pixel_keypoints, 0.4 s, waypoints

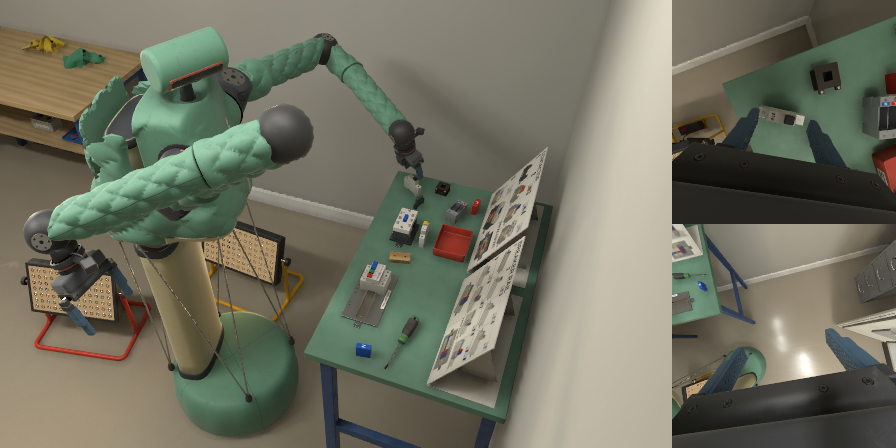R -482 181 1292, 40 79 46, -39 60 -70, 110. L 288 -199 2267, 29 56 78, 56 56 -61, 67. Base. Camera 1534, -3 -72 -69

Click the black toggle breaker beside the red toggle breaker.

R240561500 L571400514 B500500500
